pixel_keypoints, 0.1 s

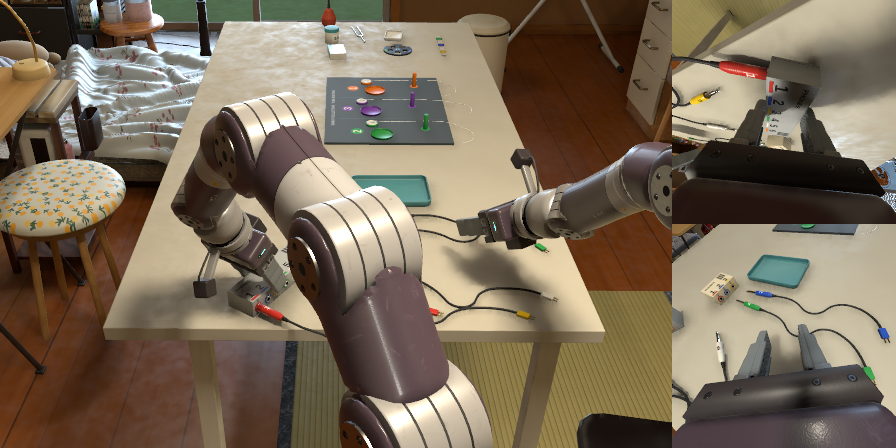R 231 -2 1214, -44 7 90, 85 -29 44, 40. L -114 79 1147, 28 50 82, -83 -31 47, 50. Camera 1500, 0 -83 -56

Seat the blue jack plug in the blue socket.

R679487520619503518639491514 L396521501412566499442586503
